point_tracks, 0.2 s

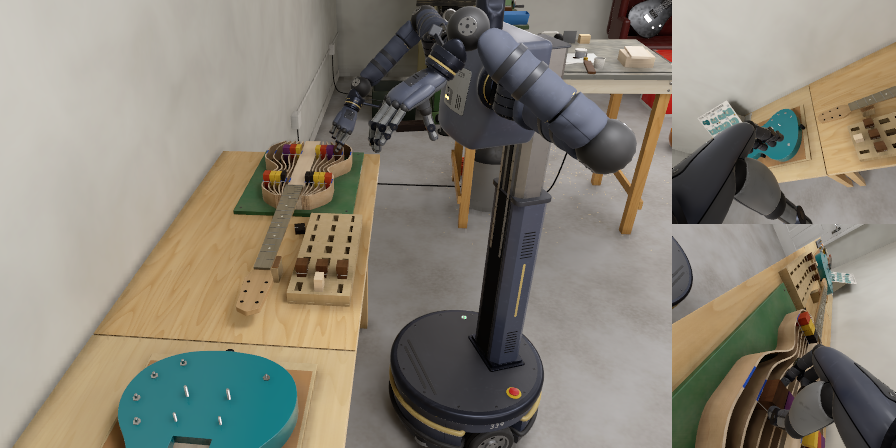R 9 -276 1983, -41 75 52, -12 52 -85, 17, tips 16 25 124, 15 69 126, 7 45 62, -10 43 56, -22 41 51. L 129 -162 1057, 3 85 52, 97 -14 18, 96, tips 15 12 123, 21 -106 124, 4 -106 125, -13 -107 122, -28 -104 102. Base. Camera 877, -3 -85 -52
0: (351.8, 116.7, 1.921)
1: (338.0, 143.3, 1.998)
2: (336.8, 147.5, 1.967)
3: (0.016, 0.025, 0.124)
4: (0.015, 0.069, 0.126)
5: (0.007, 0.045, 0.062)
6: (-0.010, 0.043, 0.056)
7: (-0.022, 0.041, 0.051)
10: (405.2, 74.6, 0.994)
11: (431.9, 133.9, 1.067)
12: (373.6, 141.1, 1.046)
13: (0.015, 0.012, 0.123)
14: (0.021, -0.106, 0.124)
15: (0.004, -0.106, 0.125)
16: (-0.013, -0.107, 0.122)
17: (-0.028, -0.104, 0.102)
base: (0.000, 0.000, 0.000)

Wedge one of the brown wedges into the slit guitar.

0: (351.6, 106.9, 1.891)
1: (337.7, 134.2, 1.970)
2: (336.4, 138.6, 1.937)
3: (0.016, 0.022, 0.124)
4: (0.016, 0.072, 0.126)
5: (0.007, 0.044, 0.063)
7: (-0.021, 0.041, 0.052)
10: (405.6, 74.8, 0.994)
11: (432.3, 134.2, 1.067)
12: (374.0, 141.3, 1.046)
